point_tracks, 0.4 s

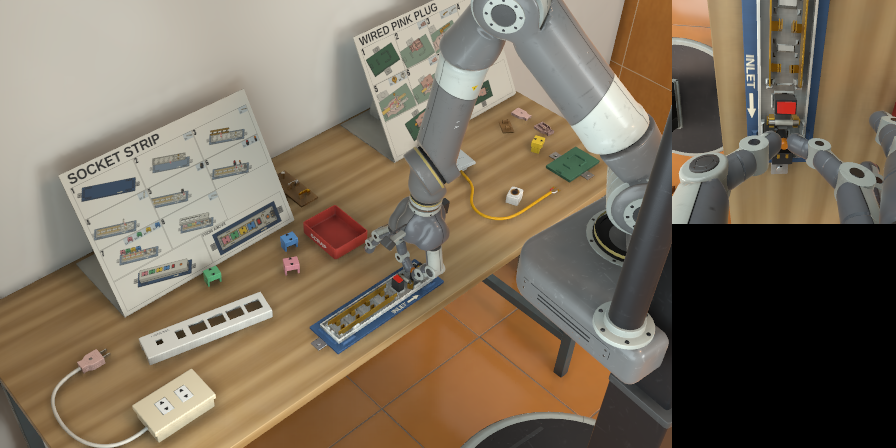R 152 85 1770, -5 68 73, -64 -58 50, 4, tips 0 -15 175, 30 95 176, 0 13 178, -30 97 176. Base. Camera 1318, 0 -73 -68
0: (419.8, 225.1, 1.683)
1: (416.4, 270.0, 1.764)
2: (408.2, 262.7, 1.776)
3: (0.000, -0.015, 0.175)
4: (0.030, 0.095, 0.176)
5: (0.000, 0.013, 0.178)
6: (-0.030, 0.097, 0.176)
base: (0.000, 0.000, 0.000)

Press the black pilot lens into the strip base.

0: (419.8, 226.0, 1.684)
1: (415.8, 270.3, 1.767)
2: (408.9, 264.1, 1.777)
3: (0.000, -0.008, 0.172)
5: (0.000, 0.002, 0.173)
